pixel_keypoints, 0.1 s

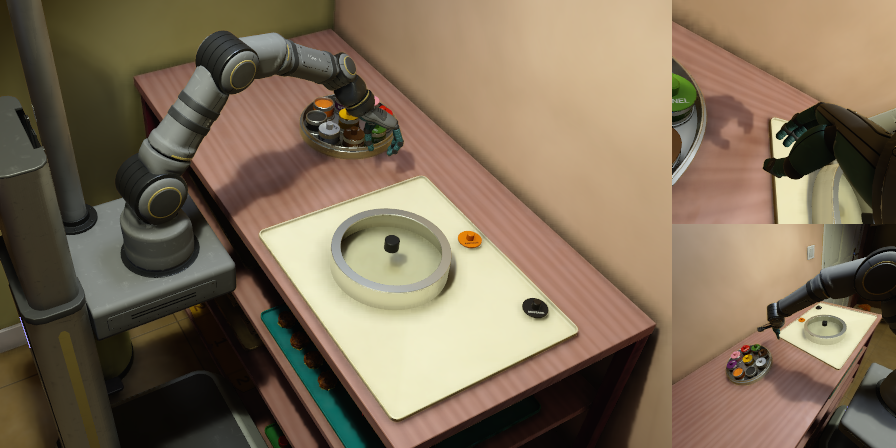R 99 -169 1757, -5 74 67, 99 11 -5, 29, tips 12 18 105, 17 60 106, 3 59 105. Base. Camera 1141, 5 -74 -67

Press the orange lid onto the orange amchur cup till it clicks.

R572337479556405480575407480t500500500i500500500m500500500 B500500500
